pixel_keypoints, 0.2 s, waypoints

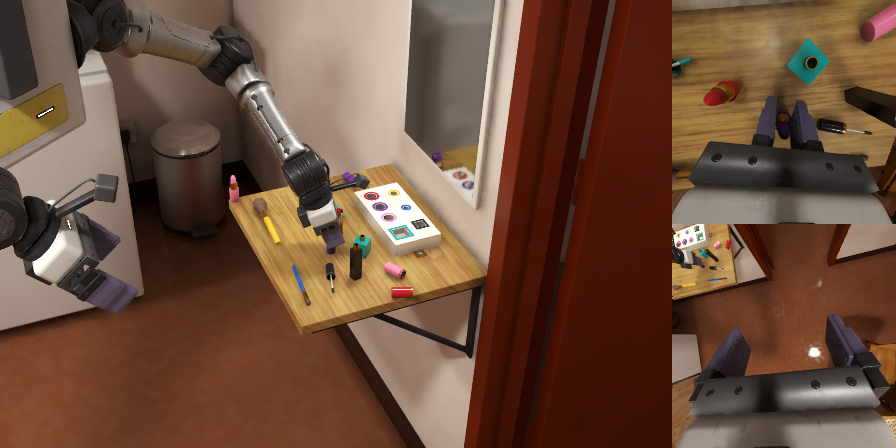R -275 57 1109, 61 44 66, 37 58 -73, 94. L -5 26 1905, 33 73 59, 14 58 -80, 20. Base. Camera 2016, 1 -81 -58

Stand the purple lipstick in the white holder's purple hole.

R195505500 L478440495499512496497499494 B500500500
